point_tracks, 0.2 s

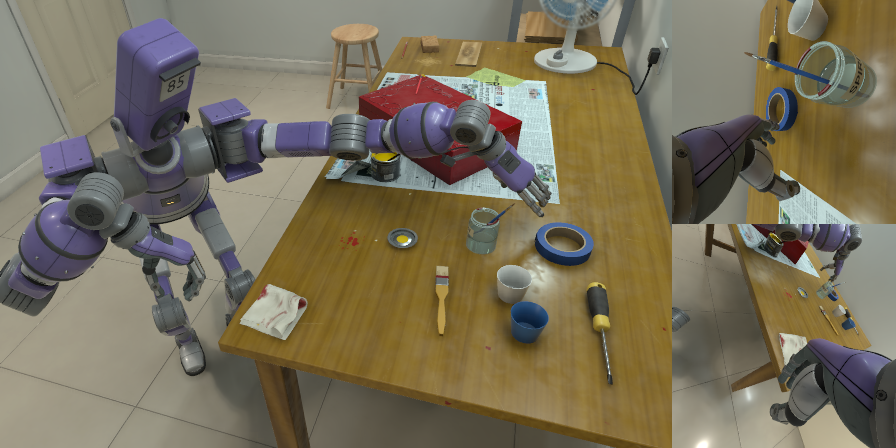R -297 119 935, -8 88 46, 93 -9 35, 31, tips 15 24 124, 21 70 126, 4 70 125, -12 70 122. L 401 -78 1153, 37 26 89, -66 -60 45, 85, tips 16 -22 125, 27 -128 112, 4 -115 124, -13 -114 119. Camera 767, -6 -77 -63
0: (168.2, 230.8, 0.879)
1: (157.8, 290.0, 0.926)
2: (187.1, 286.2, 0.944)
3: (0.015, 0.024, 0.124)
4: (0.021, 0.070, 0.126)
5: (0.004, 0.070, 0.125)
6: (-0.012, 0.070, 0.122)
10: (509.0, 169.6, 1.047)
11: (494.2, 175.6, 1.177)
12: (532.0, 202.1, 1.130)
13: (0.016, -0.022, 0.125)
14: (0.027, -0.128, 0.112)
15: (0.004, -0.115, 0.124)
16: (-0.013, -0.114, 0.119)

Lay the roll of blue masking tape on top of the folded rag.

0: (168.1, 230.8, 0.879)
1: (157.7, 290.1, 0.926)
2: (187.1, 286.2, 0.944)
4: (0.021, 0.071, 0.126)
5: (0.004, 0.071, 0.125)
6: (-0.013, 0.071, 0.122)
10: (512.5, 168.0, 1.037)
11: (496.8, 184.6, 1.163)
12: (532.3, 205.0, 1.116)
13: (0.015, -0.007, 0.125)
14: (0.021, -0.093, 0.125)
15: (0.004, -0.095, 0.125)
16: (-0.013, -0.094, 0.122)
